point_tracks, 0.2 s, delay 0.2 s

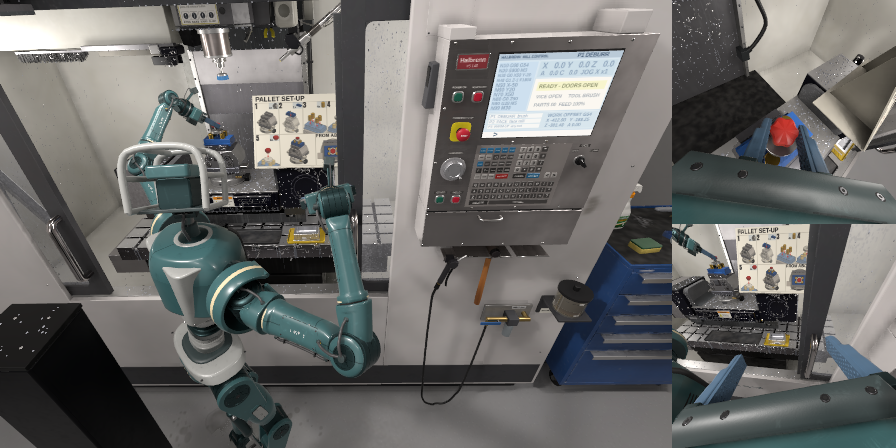R -27 -78 902, -11 -17 98, 96 -28 6, 110. L -533 -439 1476, 62 26 74, 63 41 -66, 35. Base. Camera 1886, -3 -83 -55
0: (329.2, 198.5, 0.785)
1: (301.7, 200.6, 0.898)
2: (348.0, 187.4, 0.906)
10: (188.7, 109.9, 1.387)
11: (216.7, 125.1, 1.457)
12: (212.0, 122.5, 1.494)
base: (0.000, 0.000, 0.000)

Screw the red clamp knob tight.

0: (328.6, 198.2, 0.785)
1: (301.3, 200.4, 0.898)
2: (347.5, 187.2, 0.906)
10: (187.9, 110.2, 1.392)
11: (216.6, 126.0, 1.454)
12: (211.3, 122.6, 1.502)
base: (0.000, 0.000, 0.001)
